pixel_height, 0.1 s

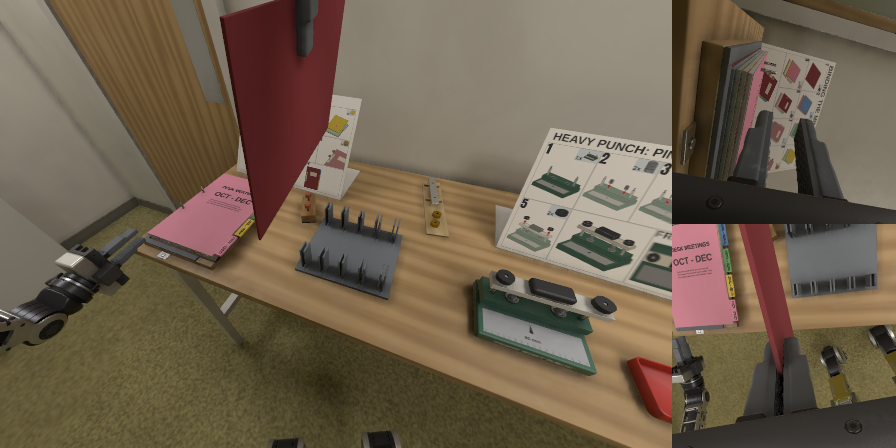R -37 34 292, -11 96 25, 95 17 -24, 3. L -477 420 374, 28 -1 96, -3 -100 -1, 19. Base. Camera 491, 0 71 71, 100 0 0

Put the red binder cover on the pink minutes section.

R260036453517486522497 L120232117516507486507 B500500500
